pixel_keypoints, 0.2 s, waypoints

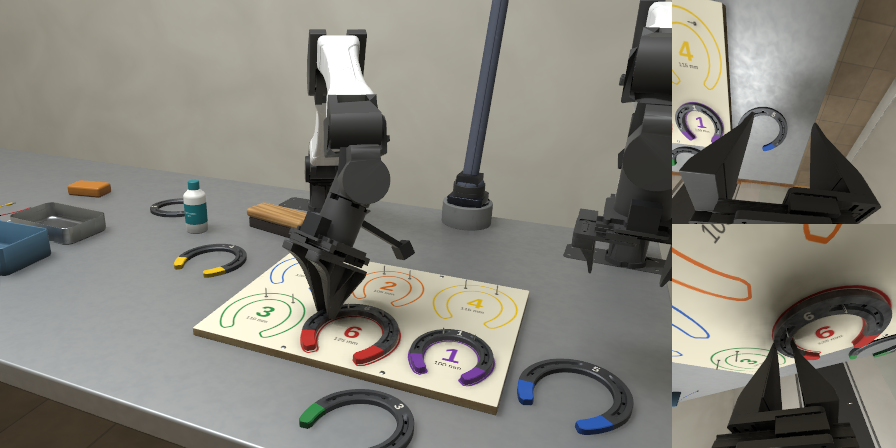R -10 115 799, -38 93 -1, 67 26 -69, 20. L 349 55 697, -1 92 38, 90 17 -40, 75. Camera 404, 1 -94 -35

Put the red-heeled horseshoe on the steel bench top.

R524490493484606490499617499
